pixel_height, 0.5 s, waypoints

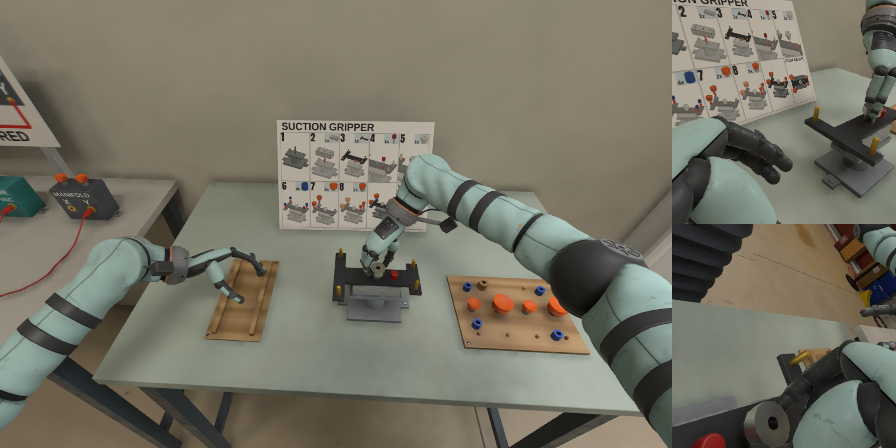R 85 500 407, 0 100 0, -86 0 -51, 17, tips 12 19 104, 12 60 105, 6 37 62. L -161 477 349, 70 64 -30, -39 0 -92, 55, tips 12 -6 105, 18 -73 106, 3 -73 106. Base. Camera 627, 0 68 73, 100 0 0

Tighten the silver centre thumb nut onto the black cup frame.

R378267127501620499483t505537485i506464483m500500497 L250283151500500500500t500500500i500500500m500500500 B500500500
